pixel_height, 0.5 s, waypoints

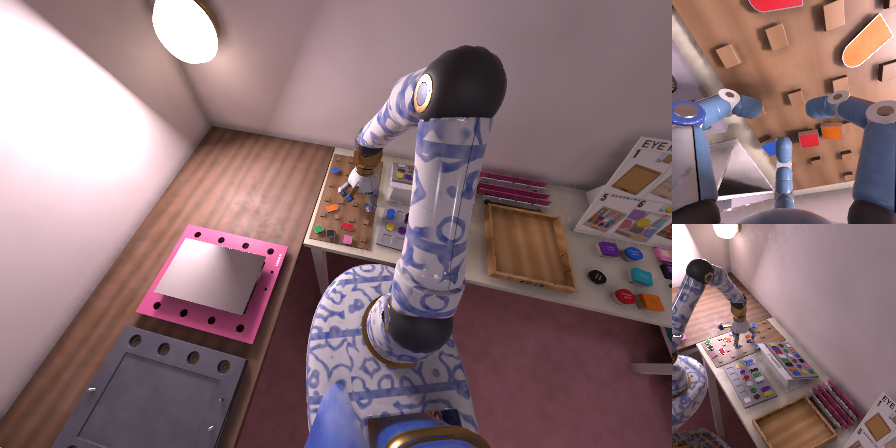R 82 682 475, -1 100 0, -49 0 87, 46, tips 0 -31 133, 27 16 133, -27 15 133. Base. Camera 720, 0 87 49, 100 0 0

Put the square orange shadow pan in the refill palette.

R350183037504512529499t500500500i500500500m500500500 B500500500
